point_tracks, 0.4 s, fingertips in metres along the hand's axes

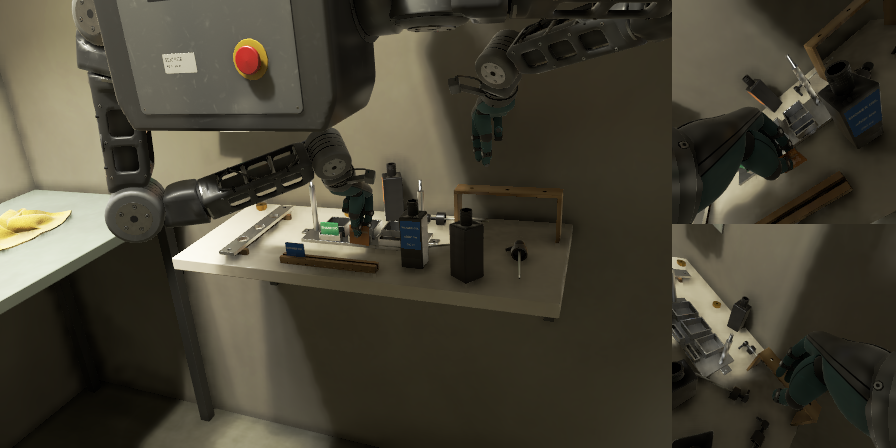R 289 -132 1134, 10 92 37, 7 -38 92, 18, tips 15 30 125, 24 63 125, 6 63 125, -10 40 66. L 48 12 1216, 3 91 41, -41 38 -83, 0, tips 15 -40 124, 26 -52 125, 6 -53 125, -10 -42 56. Base. Camera 545, -10 -92 -38
0: (483.2, 93.5, 1.089)
1: (485.2, 158.2, 1.116)
2: (482.1, 152.8, 1.151)
3 thumb: (0.015, 0.030, 0.125)
4 index: (0.024, 0.063, 0.125)
5 middle: (0.006, 0.063, 0.125)
6 ring: (-0.010, 0.040, 0.066)
10: (357.1, 174.3, 1.167)
11: (356.2, 230.7, 1.207)
12: (359.8, 226.9, 1.224)
13 thumb: (0.015, -0.040, 0.124)
14 index: (0.026, -0.052, 0.125)
15 middle: (0.006, -0.053, 0.125)
16 ring: (-0.010, -0.042, 0.056)
base: (0.000, 0.000, 0.000)

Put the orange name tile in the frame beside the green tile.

0: (483.2, 93.5, 1.089)
1: (485.2, 158.2, 1.116)
2: (482.0, 152.8, 1.152)
3 thumb: (0.015, 0.030, 0.124)
4 index: (0.023, 0.063, 0.125)
5 middle: (0.006, 0.064, 0.125)
10: (361.7, 163.7, 1.221)
11: (356.2, 217.3, 1.264)
12: (359.5, 213.9, 1.281)
13 thumb: (0.019, -0.069, 0.108)
14 index: (0.020, -0.038, 0.118)
15 middle: (0.005, -0.036, 0.116)
16 ring: (-0.010, -0.041, 0.057)
